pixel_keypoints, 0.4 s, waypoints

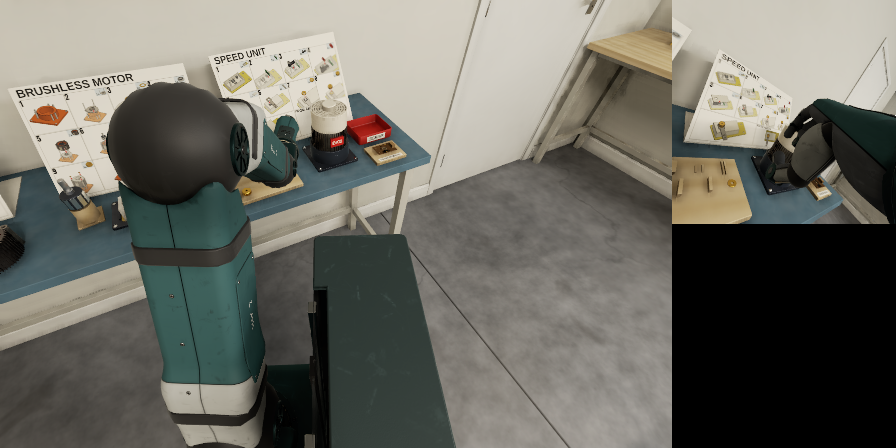R -129 -206 826, -12 6 99, 21 -97 9, 15, tips 18 26 107, 17 69 108, 6 43 74. Base. Head -92 48. Camera 641, 0 -67 -74

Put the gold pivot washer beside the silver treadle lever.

R445349633448405591450387610t500500500i500500500m500500501 B500500500 E501500
